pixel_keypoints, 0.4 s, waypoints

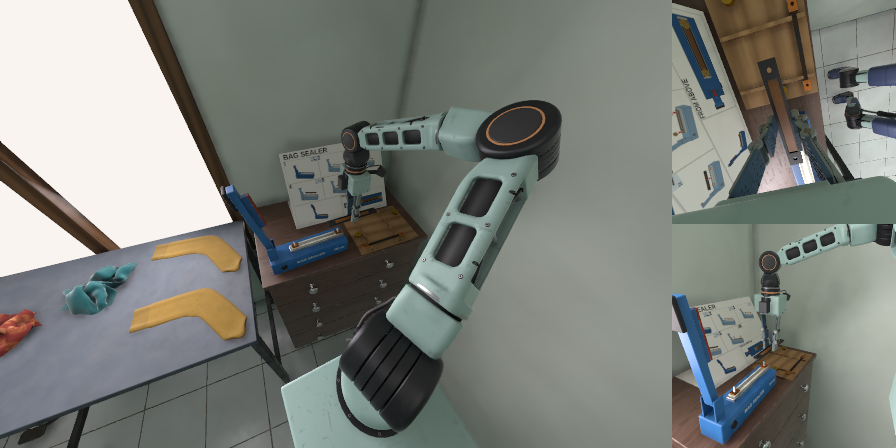R 58 -37 792, 1 68 73, 38 68 -63, 25. Base. Camera 687, 0 -69 -72

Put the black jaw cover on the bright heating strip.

R493461449493497450496507457
